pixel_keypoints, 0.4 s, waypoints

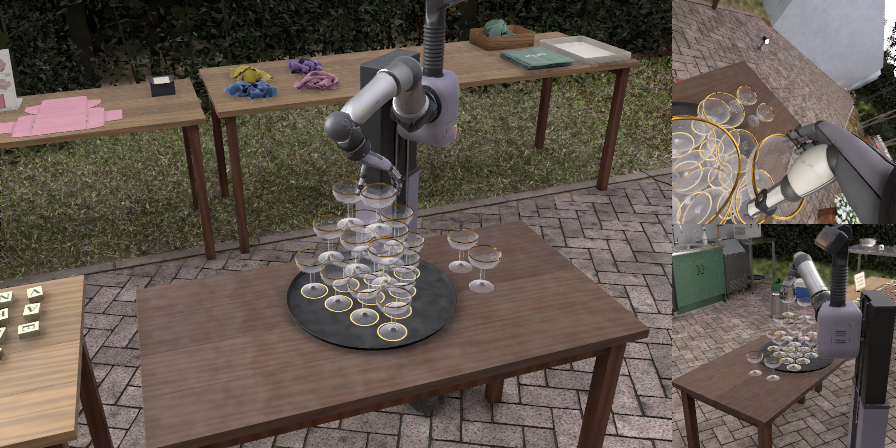R 104 -83 1609, 2 89 46, 99 -9 14, 81, tips 13 -11 103, 18 81 105, 3 83 105, -11 82 102. Base. Camera 1055, -3 -88 -48

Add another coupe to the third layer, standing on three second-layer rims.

R542390506524460506558456505t500534503i499482501m500490500r501495501 B500500500
